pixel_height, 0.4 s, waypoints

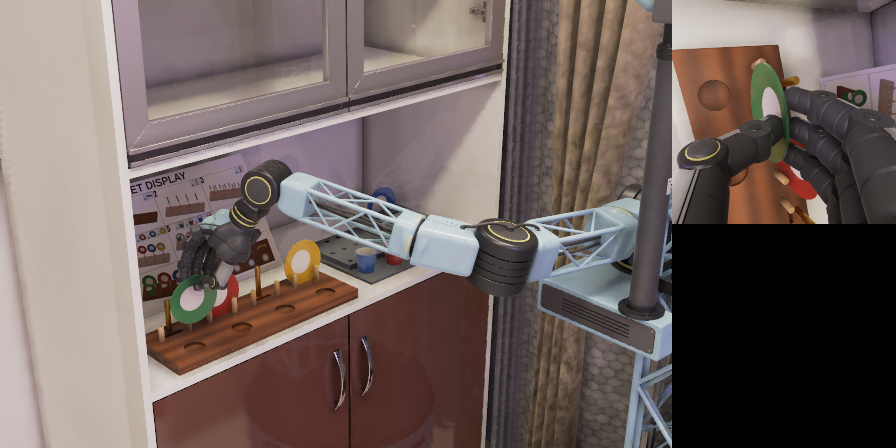R -293 815 1725, -55 81 20, -41 -47 78, 0, tips 0 -11 175, 30 7 177, 0 10 178, -30 8 177. Camera 970, 0 37 93, 100 1 0

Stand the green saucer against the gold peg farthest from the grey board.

R185274158480492514500t500518490i500492497m500485494r500492497
